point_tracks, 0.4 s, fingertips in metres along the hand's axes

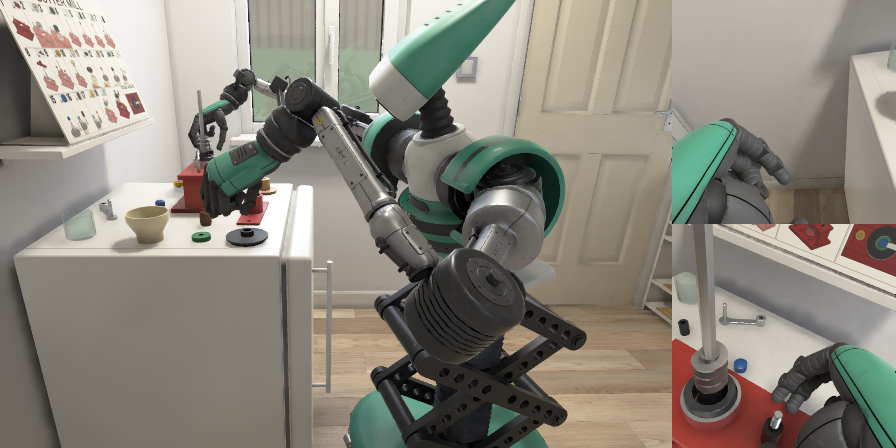R -348 -216 1235, 5 100 -7, -98 4 -22, 34, tips 15 22 124, 23 72 125, 6 71 125, -10 41 62, -21 39 56. L -170 -23 713, -19 71 67, 92 -11 37, 18, tips 15 -23 124, 15 -70 126, 7 -43 74, -10 -40 66, -22 -39 60. Base. Camera 1219, 2 -94 -35
0: (207.5, 102.3, 1.244)
1: (218.9, 144.8, 1.241)
2: (198.7, 144.7, 1.229)
3 thumb: (0.015, 0.022, 0.124)
4 index: (0.023, 0.072, 0.125)
5 middle: (0.006, 0.071, 0.125)
6 ring: (-0.010, 0.041, 0.062)
7 little: (-0.021, 0.039, 0.056)
10: (231.0, 145.9, 0.632)
11: (240.5, 207.3, 0.720)
12: (216.1, 209.6, 0.706)
13 thumb: (0.015, -0.023, 0.124)
14 index: (0.015, -0.070, 0.126)
15 middle: (0.007, -0.043, 0.074)
16 ring: (-0.010, -0.040, 0.066)
17 little: (-0.022, -0.039, 0.060)
base: (0.000, 0.000, 0.000)

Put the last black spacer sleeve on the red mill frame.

0: (209.6, 65.4, 1.189)
1: (223.4, 110.8, 1.200)
2: (202.4, 110.7, 1.184)
6 ring: (-0.010, 0.041, 0.064)
7 little: (-0.021, 0.039, 0.058)
10: (231.2, 146.0, 0.632)
11: (240.7, 207.3, 0.720)
12: (216.1, 209.6, 0.706)
14 index: (0.015, -0.069, 0.126)
15 middle: (0.006, -0.043, 0.074)
16 ring: (-0.010, -0.041, 0.065)
17 little: (-0.021, -0.039, 0.059)
